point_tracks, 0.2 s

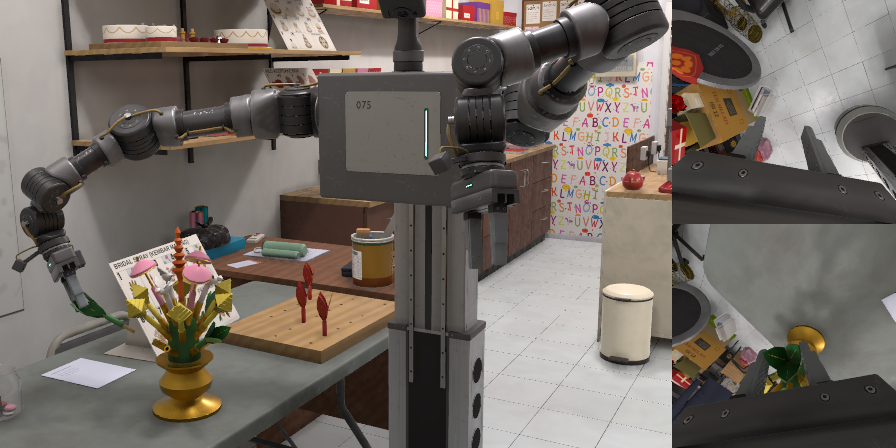R -567 178 1761, 43 90 -7, -41 26 87, 42. L 219 50 1149, 2 99 -15, -38 14 92, 51. Base. Camera 769, -2 -98 -19
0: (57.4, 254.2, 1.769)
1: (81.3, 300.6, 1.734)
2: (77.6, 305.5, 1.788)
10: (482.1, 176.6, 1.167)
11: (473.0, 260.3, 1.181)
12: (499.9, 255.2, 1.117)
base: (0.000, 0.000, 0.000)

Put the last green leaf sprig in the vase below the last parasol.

0: (67.1, 259.7, 1.777)
1: (91.0, 306.3, 1.747)
2: (87.7, 310.1, 1.793)
10: (482.1, 176.3, 1.167)
11: (473.1, 260.0, 1.182)
12: (499.9, 254.9, 1.117)
